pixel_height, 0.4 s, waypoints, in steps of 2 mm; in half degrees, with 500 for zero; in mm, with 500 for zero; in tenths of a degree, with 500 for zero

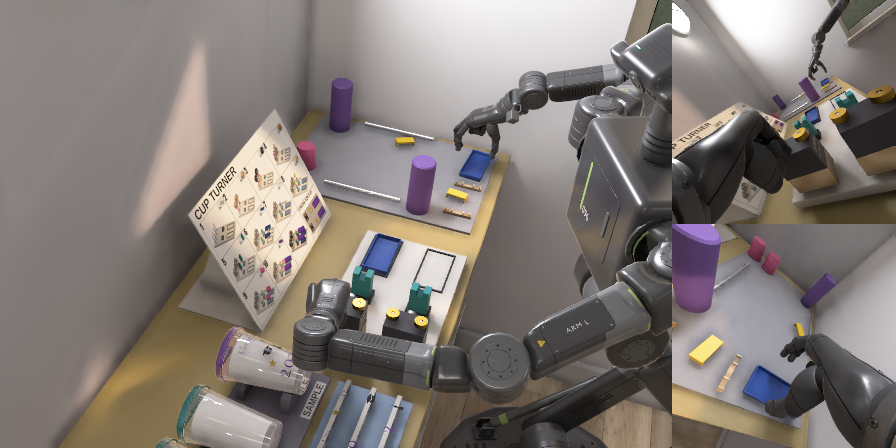R 422 1147 1733, 0 100 0, -91 0 42, 72, tips 15 3 124, 24 90 125, 6 90 125, -10 41 66, -21 39 60. L 70 1112 1105, 12 84 53, -13 54 -83, 0, tips 21 -44 80, 17 -51 125, 6 -43 75, -10 -40 67, -22 -39 60. Base. Camera 2029, 3 63 77, 100 -6 0

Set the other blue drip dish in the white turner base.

R475156428500500500501t500499500i500500500m500501500r500500500l499500499 L340313451497500499500t500500500i500498500m500500501r500500501l500500501 B500500500
